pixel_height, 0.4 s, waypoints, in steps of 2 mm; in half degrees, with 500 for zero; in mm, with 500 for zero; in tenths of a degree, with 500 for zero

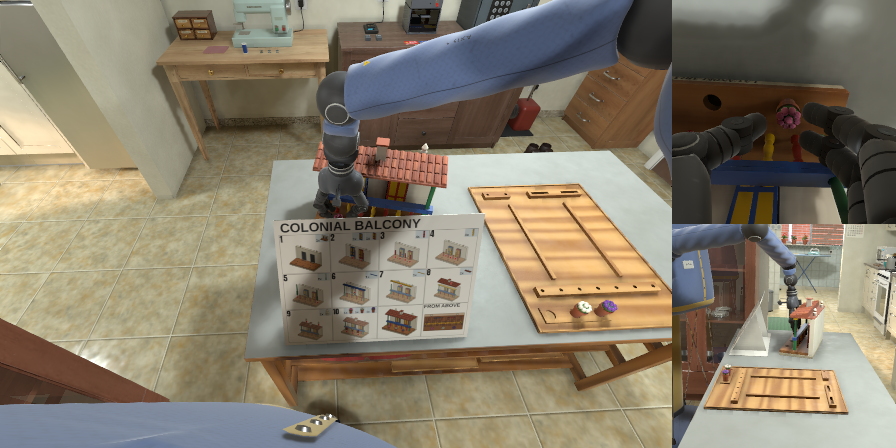R 12 611 569, 1 99 14, -98 -2 20, 32, tips 0 -28 176, 15 27 178, -15 26 178. Base. Camera 1480, 0 76 65, 100 0 0

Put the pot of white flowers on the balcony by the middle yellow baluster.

R373203493500503500501t500500500i500500500m500500500 B500500500
